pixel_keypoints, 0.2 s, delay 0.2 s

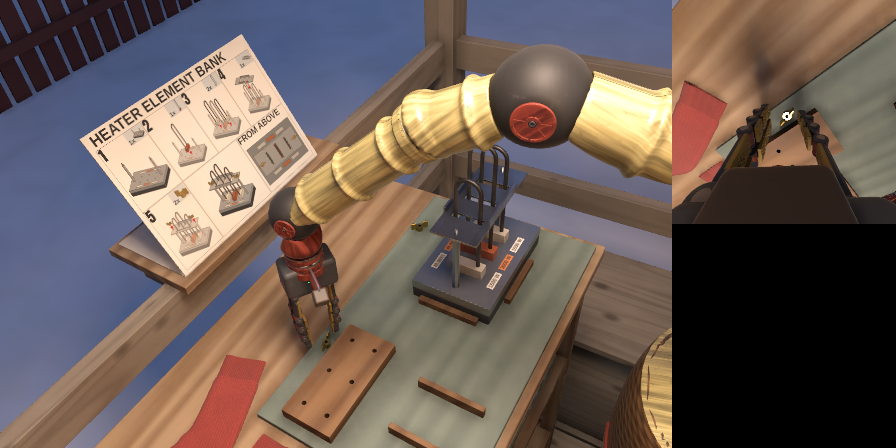R -31 189 1121, 12 74 66, 92 -32 20, 44. Camera 936, -12 -74 -66

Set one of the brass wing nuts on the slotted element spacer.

R475600515468673514499654514
